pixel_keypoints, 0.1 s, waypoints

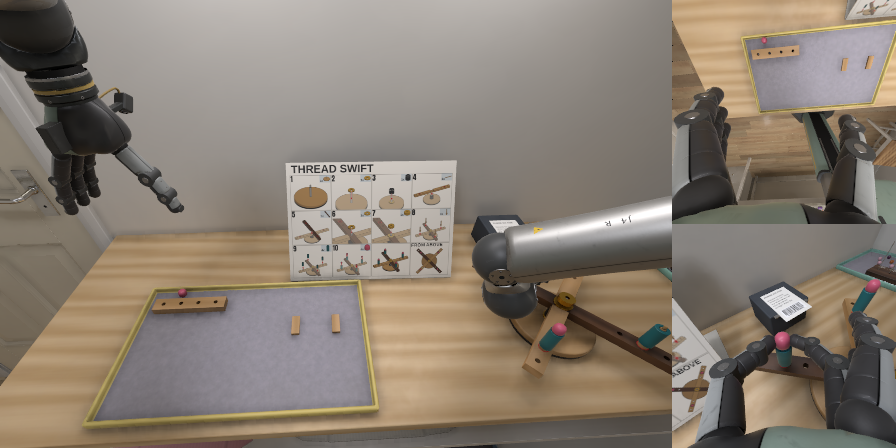R 386 64 662, 50 -19 84, 84 32 -43, 13, tips 0 -18 144, 23 78 145, 0 13 146, -23 86 142. L -316 -36 449, 0 77 64, 99 7 -9, 126, tips 0 76 145, 23 -74 147, 0 -74 147, -23 -74 147. Base. Camera 613, 0 -77 -64

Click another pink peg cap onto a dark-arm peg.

R673563491668535489678540496t500510496i500500500m500485494r500501500 L249345502336467502248458501 B500500500
